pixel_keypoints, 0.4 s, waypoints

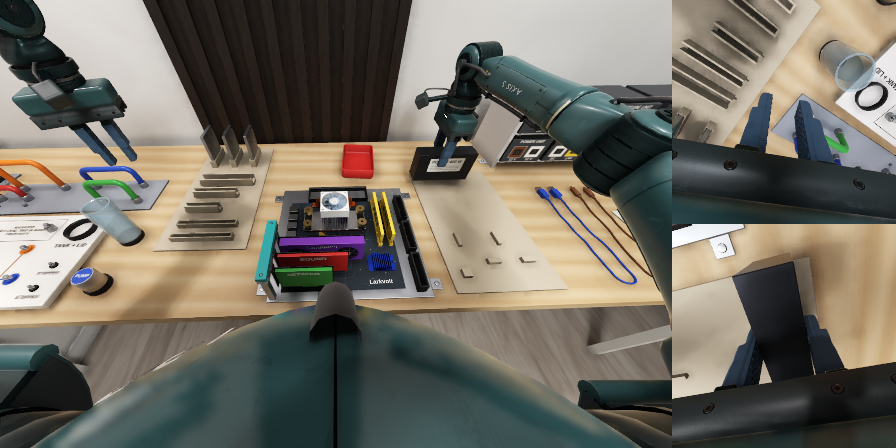R 273 -178 592, -1 65 76, -4 -76 65, 40. L -419 -132 434, 0 64 77, -91 32 -27, 24. Base. Head 0 50. Camera 429, 0 -64 -77

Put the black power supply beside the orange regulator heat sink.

R553324422545409438542392431 L227294500
